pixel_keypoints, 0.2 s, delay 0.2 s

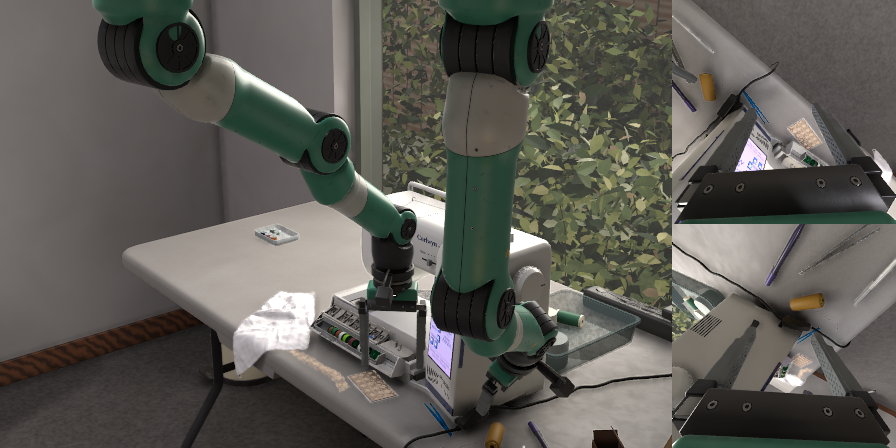R 271 273 1535, -2 52 86, -72 58 -37, 80. L 95 229 1574, 2 94 34, -99 -3 13, 80. Base. Camera 1625, -2 -94 -34

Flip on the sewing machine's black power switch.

R675704495681715495641775496 L555604500526699500585703500 B500500500
